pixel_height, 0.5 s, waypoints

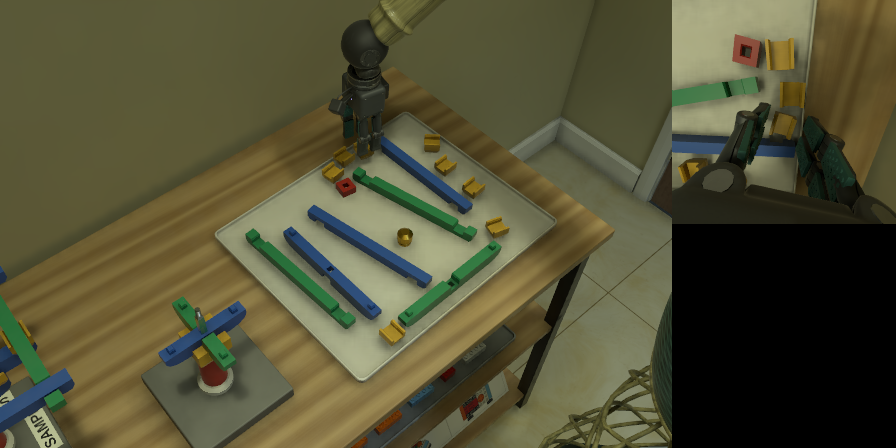R 49 1087 1114, 0 100 0, -47 0 88, 46. Base. Camera 1147, 0 78 63, 100 0 0

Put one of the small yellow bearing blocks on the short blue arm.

R361143038 B500500500
